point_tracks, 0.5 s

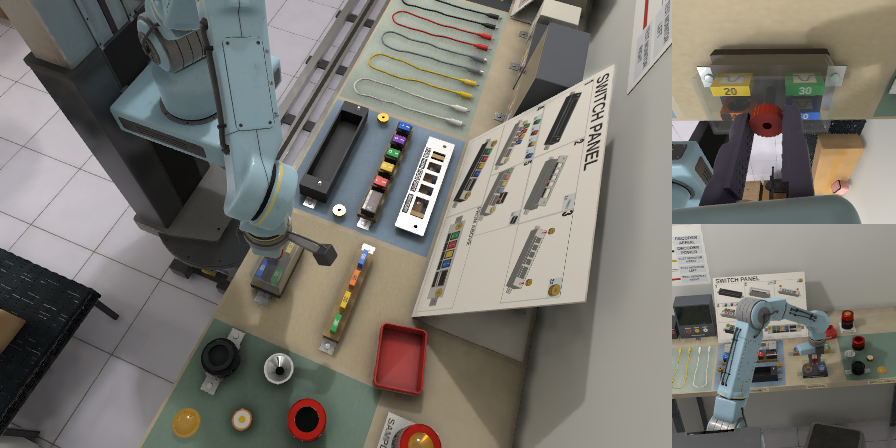R -102 52 697, -5 48 87, -17 86 -48, 24. Camera 715, 4 -48 -88
0: (265.0, 218.8, 0.592)
1: (275.5, 243.4, 0.708)
2: (268.9, 267.4, 0.687)

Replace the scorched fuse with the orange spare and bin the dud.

0: (273.9, 215.1, 0.595)
1: (270.6, 246.4, 0.704)
2: (289.3, 258.6, 0.694)
